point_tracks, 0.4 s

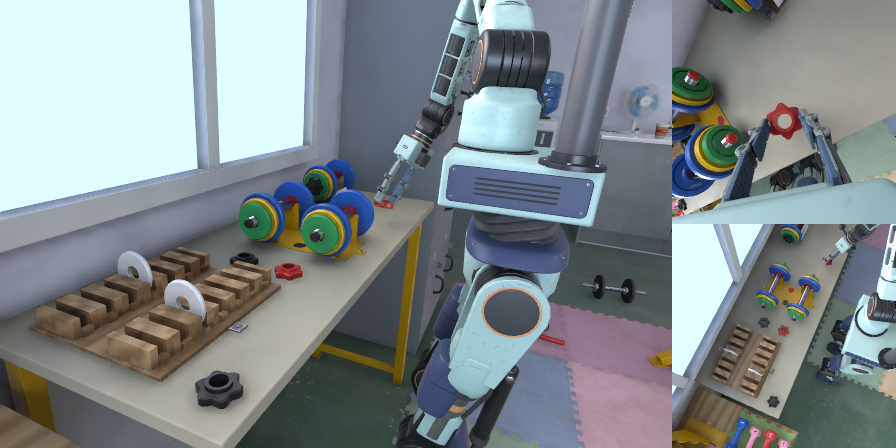R 149 -77 1232, -49 85 21, 65 18 74, 52. Base. Camera 377, 5 -95 -31
0: (407.1, 161.1, 1.206)
1: (378.8, 194.1, 1.205)
2: (392.5, 199.7, 1.258)
base: (0.000, 0.000, 0.000)

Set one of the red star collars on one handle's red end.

0: (399.6, 162.3, 1.224)
1: (371.1, 190.2, 1.195)
2: (384.3, 201.4, 1.218)
